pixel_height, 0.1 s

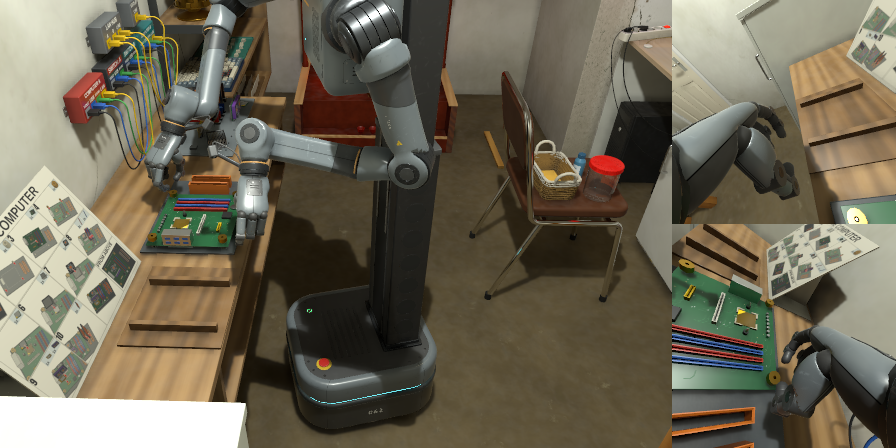R -442 811 1262, 0 100 1, -51 0 -86, 16, tips 17 24 108, 26 69 109, 6 44 75, -13 40 66. L -211 767 984, -20 98 -6, -23 1 97, 24, tips 17 -17 108, 26 -72 109, 6 -44 75, -13 -40 66. Base. Camera 872, 0 60 80, 100 0 0

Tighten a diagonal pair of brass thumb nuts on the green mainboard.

R169186058499499500501t500500499i500500500m500500499r500500500 L233231090502515490495t500497499i500502499m500500500r500500500 B500500500
